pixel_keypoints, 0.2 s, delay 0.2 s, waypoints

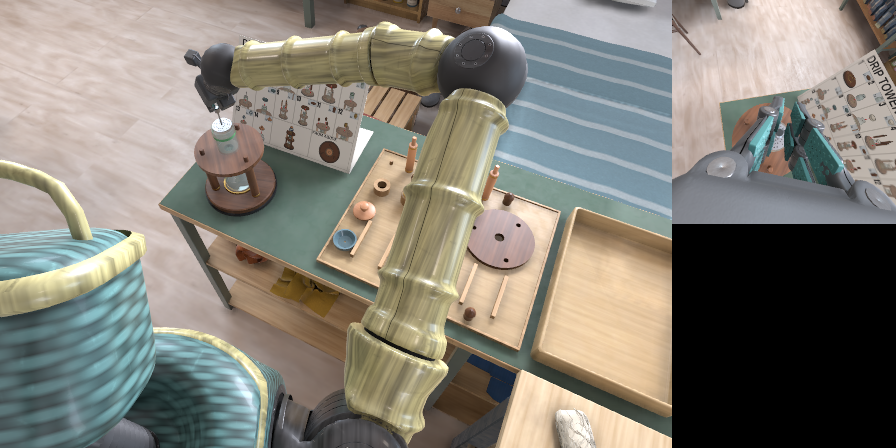R -292 -297 1067, -35 -2 94, 82 -50 30, 13. Camera 1065, -2 -55 -84

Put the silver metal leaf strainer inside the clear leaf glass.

R385302517375324517383318514
